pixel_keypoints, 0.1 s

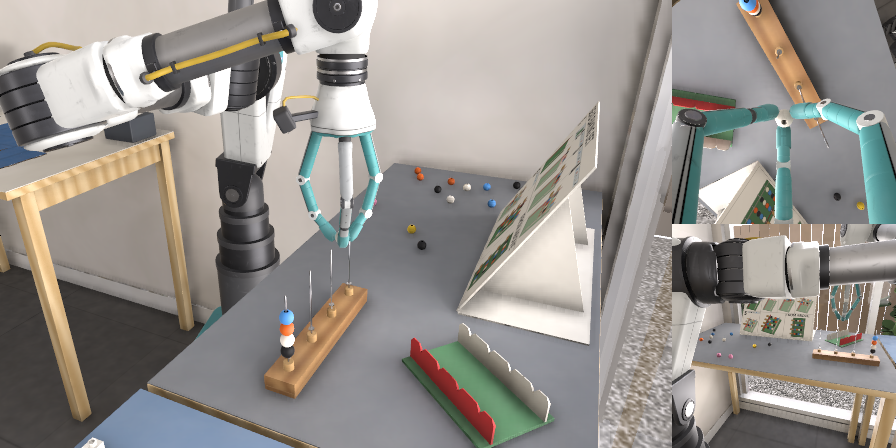R 8 15 711, 0 90 43, -9 -43 90, 13, tips 0 -12 198, 11 7 198, -11 6 199. Base. Camera 1283, 0 -91 -43

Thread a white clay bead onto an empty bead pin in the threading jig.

R476395453478533463477523448t500509497i488494495m514491494 B500500500
